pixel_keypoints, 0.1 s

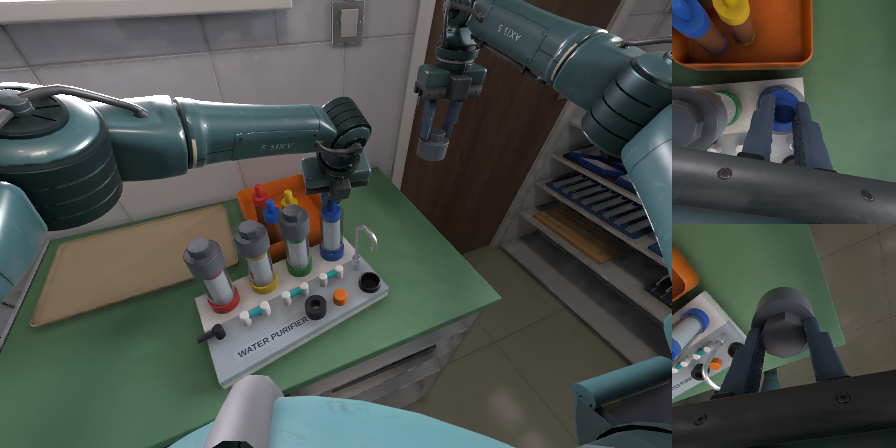R 207 -192 588, -1 73 68, 98 -13 15, 36. L -11 -52 581, -10 38 92, 97 -18 18, 17. Base. Camera 1360, 0 -73 -68

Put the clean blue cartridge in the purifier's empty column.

R615264499588361501609359498 L501421520499467514489470519 B500500500
